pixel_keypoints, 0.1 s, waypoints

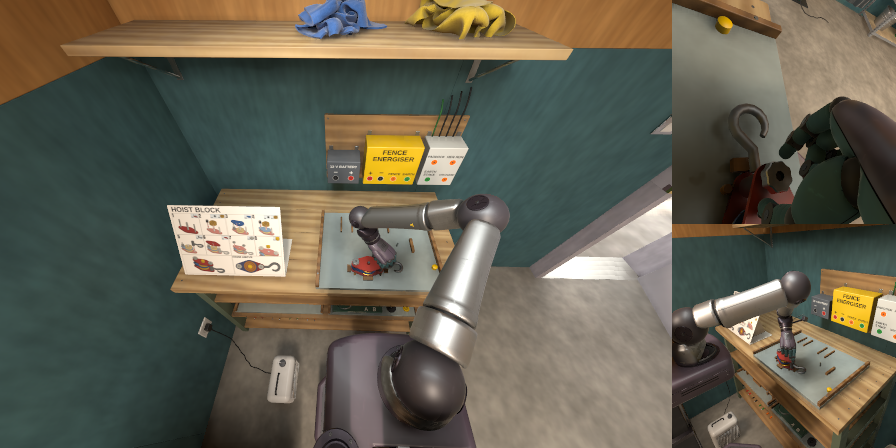R 182 148 881, -1 63 78, 83 44 -35, 24, tips 15 20 124, 15 75 125, 6 43 73, -10 40 64, -22 40 57. Base. Camera 866, 0 -63 -78

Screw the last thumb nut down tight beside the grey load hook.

R551529499538555489552555508t500500500i500501500m500500500r500500501l500500501 B500500500
